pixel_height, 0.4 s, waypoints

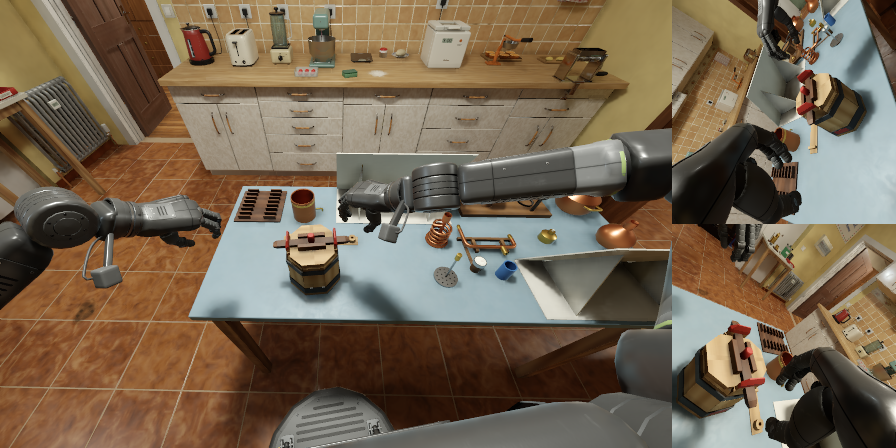R 49 427 392, -8 98 21, -80 -19 57, 41, tips 15 19 124, 24 74 126, 7 75 126, -10 40 66, -22 40 59. L -292 420 340, -5 94 34, -85 13 -50, 35, tips 15 -22 124, 24 -72 125, 6 -72 125, -10 -40 66, -21 -39 60. Base. Head -8 48. Camera 672, 0 74 67, 100 0 0

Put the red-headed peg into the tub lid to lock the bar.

R396222250514494496501t500500500i500501500m500500500r500500499l501499501 L201236252500500500501t500500500i500500500m500500500r500500500l500500500 B500500500 E499500
